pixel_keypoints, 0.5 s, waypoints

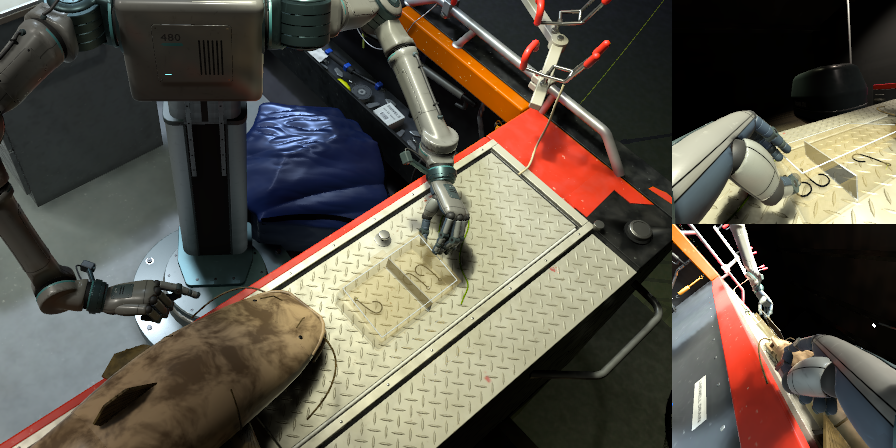R -326 177 1406, 55 57 61, 83 -43 -35, 0, tips 33 78 95, 29 111 116, 6 29 74, -8 26 69, -19 29 64. L 202 42 1492, -35 91 22, -55 -39 74, 28, tips 15 -25 123, 21 -70 123, 3 -67 123, -12 -69 120, -27 -71 108. Camera 2075, 10 -57 -82

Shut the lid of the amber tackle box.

R292584500332635501341628499t500500500i500500500m500500501r500500500l501500501 L618448503588518505604534502t501499499i500500500m500499499r500500500l500500500
